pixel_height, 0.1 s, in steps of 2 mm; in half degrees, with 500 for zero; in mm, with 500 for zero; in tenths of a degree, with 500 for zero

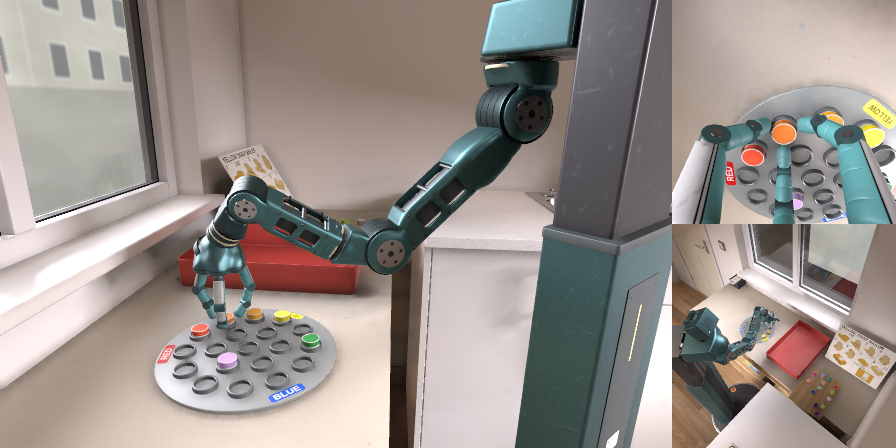R -215 389 735, 0 100 0, 93 0 -37, 36, tips 0 -27 152, 23 13 153, -23 13 152. Base. Camera 1239, 0 27 96, 100 1 0

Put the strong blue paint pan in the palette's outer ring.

R224306432500501500501t500500500i501501500m500500500 B500500500
